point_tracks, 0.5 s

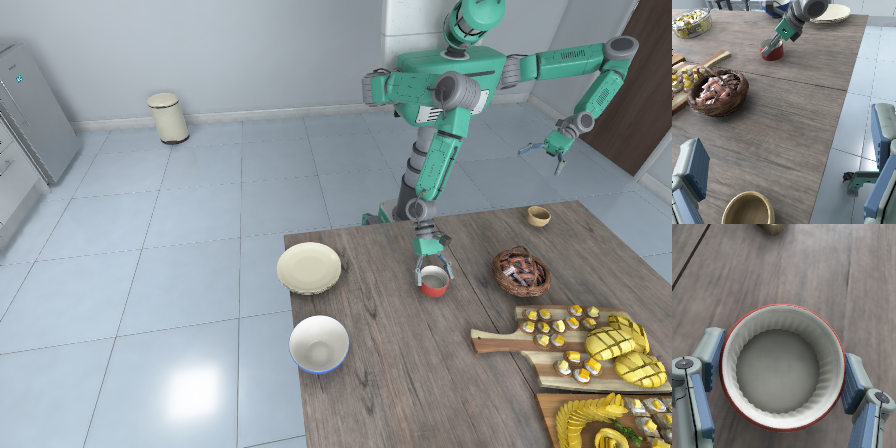R 297 168 1026, 18 98 -3, -96 16 -20, 88. L 683 -207 1158, -74 65 -15, -63 -60 49, 116. Base. Camera 860, 2 -72 -69
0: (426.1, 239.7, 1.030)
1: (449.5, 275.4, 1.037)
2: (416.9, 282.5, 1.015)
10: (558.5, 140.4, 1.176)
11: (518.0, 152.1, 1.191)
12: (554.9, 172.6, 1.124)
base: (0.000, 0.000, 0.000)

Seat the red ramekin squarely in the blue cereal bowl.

0: (425.6, 236.2, 1.016)
1: (445.8, 273.3, 1.020)
2: (419.5, 278.8, 1.003)
10: (558.5, 140.4, 1.176)
11: (518.0, 152.2, 1.191)
12: (554.9, 172.7, 1.124)
